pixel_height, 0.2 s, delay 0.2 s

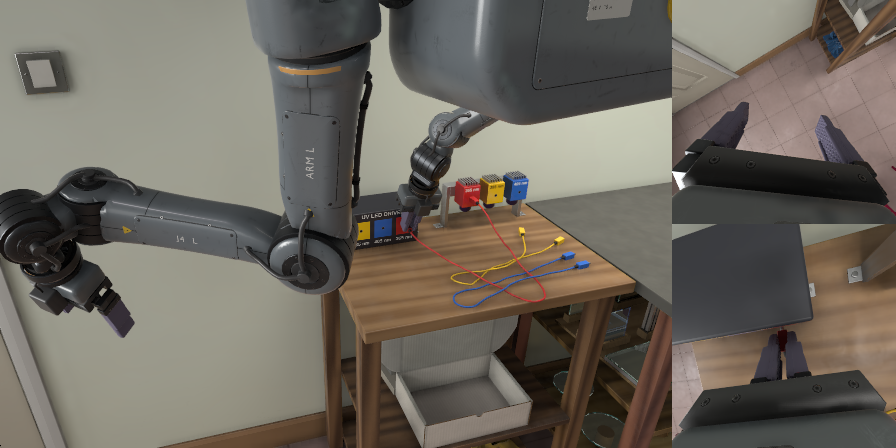R 168 595 1172, -16 92 36, 97 7 25, 12. L -367 461 637, 2 91 42, 91 16 -39, 94. Base. Camera 663, -1 45 89, 100 2 0

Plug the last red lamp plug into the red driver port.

R404214078507502503488 L095313202500500500500
